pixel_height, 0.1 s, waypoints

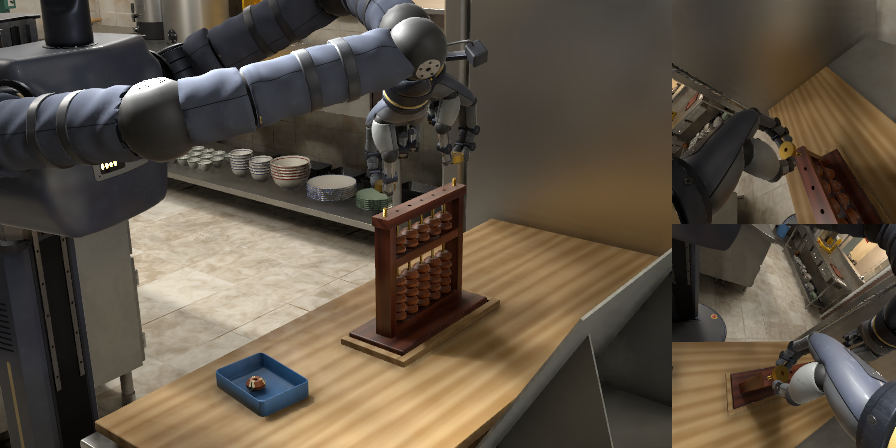R 57 348 1129, 0 100 0, -18 0 98, 21, tips 15 29 124, 24 65 125, 7 65 126, -10 43 55, -22 42 50. L 170 347 1265, 0 100 0, -64 0 -77, 20, tips 15 -28 124, 24 -63 125, 6 -64 125, -10 -42 56, -22 -42 51. Base. Camera 614, -1 34 94, 100 3 0

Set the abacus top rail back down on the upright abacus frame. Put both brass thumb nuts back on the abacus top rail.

R384181266500501500485t501509498i499496499m500494498r500500500l500500500 L454153266500500500485t501487496i499506498m500507498r500500500l501501501 B500500500
